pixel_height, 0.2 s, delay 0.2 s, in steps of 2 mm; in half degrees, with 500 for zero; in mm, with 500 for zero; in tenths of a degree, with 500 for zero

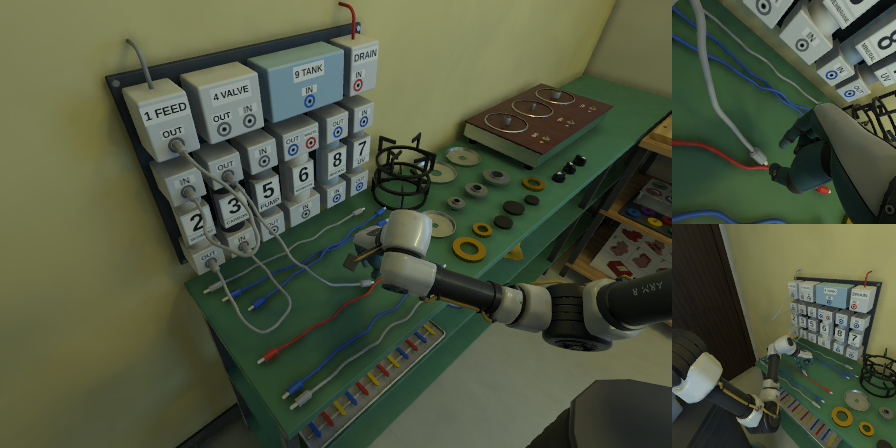R 83 619 541, 11 99 5, -48 1 87, 11, tips 15 28 124, 15 66 126, 6 43 74, -10 41 66, -22 39 60. Base. Camera 1481, 1 67 74, 100 -1 0

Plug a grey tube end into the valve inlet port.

R368268429500499500499t500500500i500500499m500500500l500500500 B500500500
